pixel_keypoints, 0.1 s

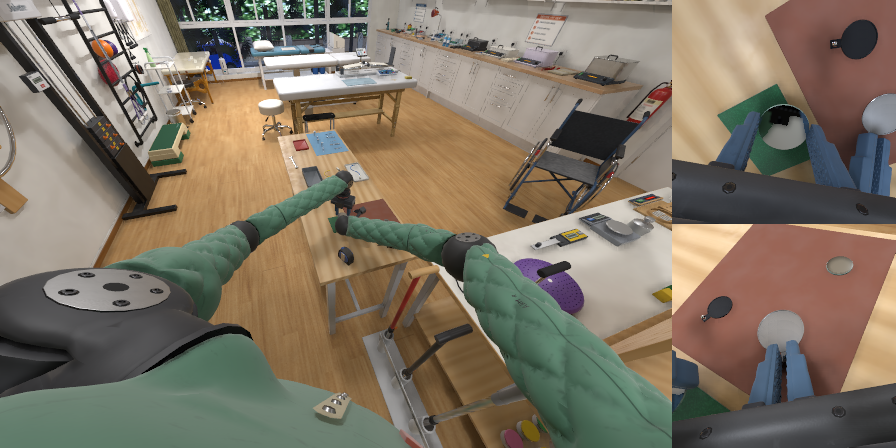R 129 6 1126, 43 0 90, 82 41 -40, 7. L 34 -49 1144, 0 69 73, 92 29 -28, 49. Camera 834, 0 -69 -72

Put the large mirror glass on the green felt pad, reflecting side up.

R516501502523501500526502505 L501460499506489499496484498
